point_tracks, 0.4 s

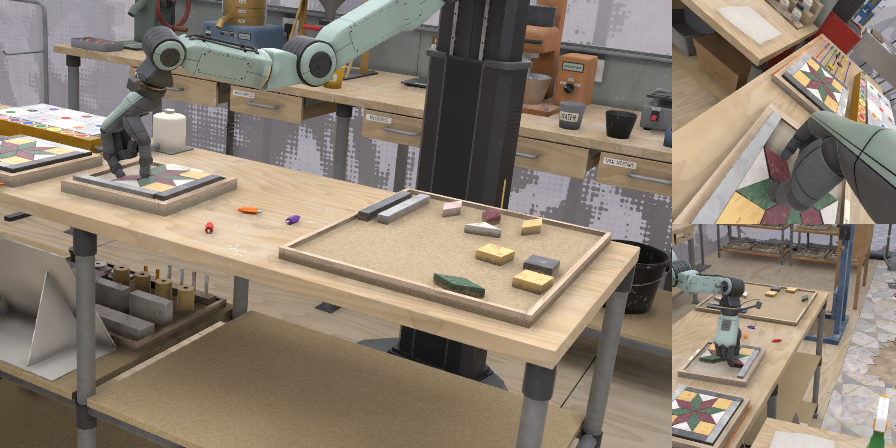R -418 -109 1822, 16 97 19, -88 5 47, 24, tips 19 27 148, 20 86 150, 8 52 89, -13 49 80. Base. Camera 535, 8 -95 -31
0: (119.1, 111.6, 1.799)
1: (139.3, 169.0, 1.812)
2: (122.7, 170.7, 1.832)
3: (0.019, 0.027, 0.148)
4: (0.020, 0.086, 0.150)
5: (0.008, 0.052, 0.089)
6: (-0.013, 0.049, 0.080)
base: (0.000, 0.000, 0.000)

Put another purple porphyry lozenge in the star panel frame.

0: (119.5, 108.9, 1.798)
1: (139.7, 166.3, 1.810)
2: (123.3, 168.0, 1.830)
3: (0.019, 0.026, 0.148)
4: (0.019, 0.084, 0.149)
base: (0.000, 0.000, -0.001)
